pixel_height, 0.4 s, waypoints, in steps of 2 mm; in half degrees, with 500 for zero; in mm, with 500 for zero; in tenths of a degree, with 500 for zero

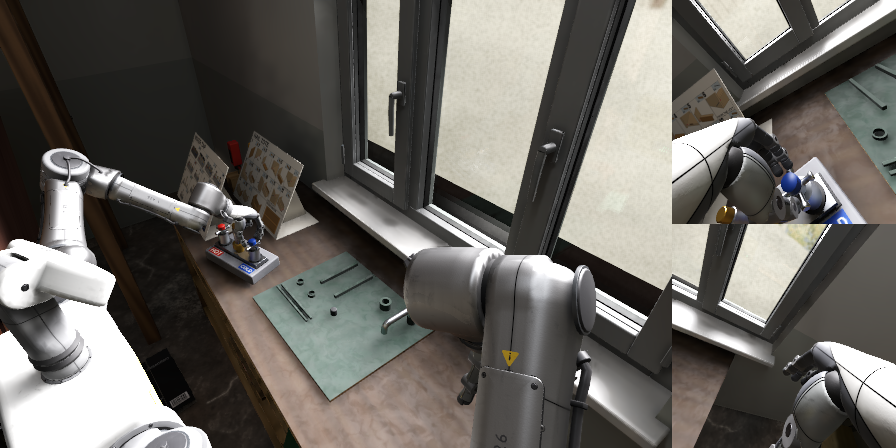R 193 466 308, 0 100 1, 96 0 27, 104, tips 9 -10 133, 25 112 135, 7 113 135, -11 113 131. L -320 777 1046, -1 100 -1, -66 -1 -75, 34, tips 14 -26 134, 25 -76 135, 7 -76 135, -11 -43 71. Base. Camera 1690, -3 57 82, 100 5 0

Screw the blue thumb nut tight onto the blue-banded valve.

R505377612500500500500 L251238457501404499499t500500500i500500500m500499500r500500500 B500500500
